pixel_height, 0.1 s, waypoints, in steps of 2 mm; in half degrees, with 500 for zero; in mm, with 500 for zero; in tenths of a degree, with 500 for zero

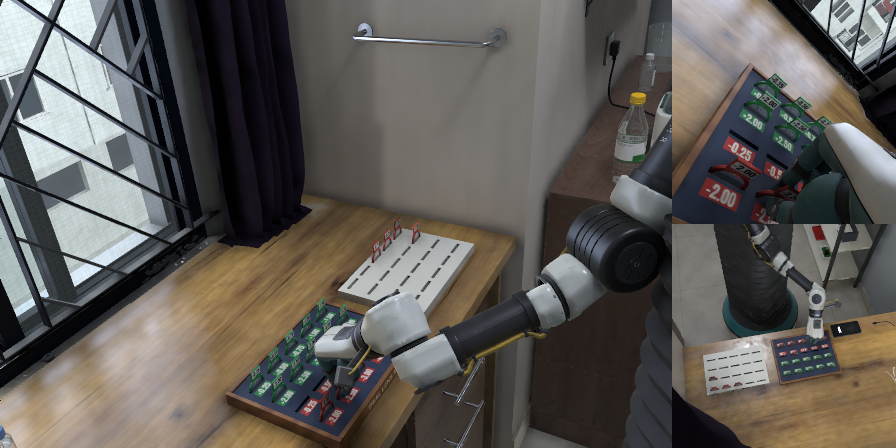R -60 740 766, -1 99 14, -79 -9 60, 0, tips 15 37 125, 17 52 126, 7 44 67, -10 42 59, -21 40 53. Base. Camera 1531, -4 50 87, 100 9 0

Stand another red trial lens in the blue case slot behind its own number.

R340384395499500501501t500500500i500501500m500500500r500499500l501500500 B500499500
